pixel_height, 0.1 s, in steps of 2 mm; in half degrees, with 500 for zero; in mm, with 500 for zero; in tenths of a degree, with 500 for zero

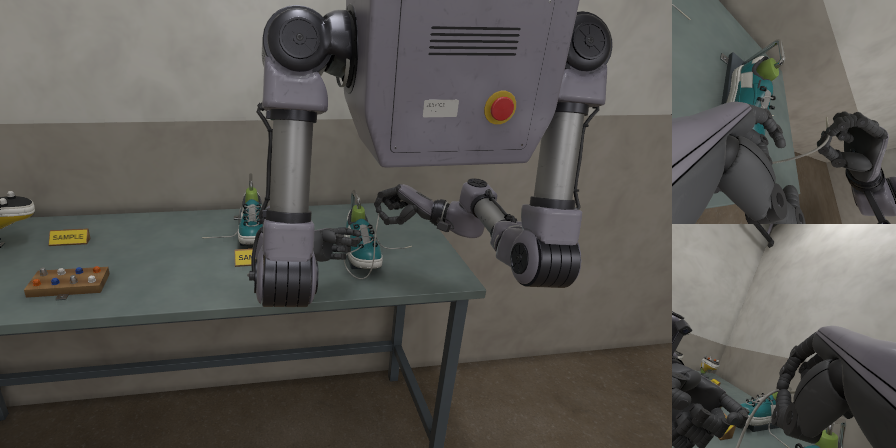R 114 501 1111, -83 53 16, -42 -79 45, 0, tips 16 38 109, 21 50 110, 5 45 65, -12 42 57, -28 40 52. L 76 546 1053, 100 0 -7, -6 -36 -93, 28, tips 15 -17 108, 24 -76 109, 5 -44 74, -11 -40 66, -27 -37 59. Base. Camera 1496, 1 43 90, 100 -3 0

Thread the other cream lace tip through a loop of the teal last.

R376212498500500500501t500505498i500495497m500500500r500500500l500500500 L361238475500500500501t501501500i500500500m500500499r500500499l500500500 B500500500
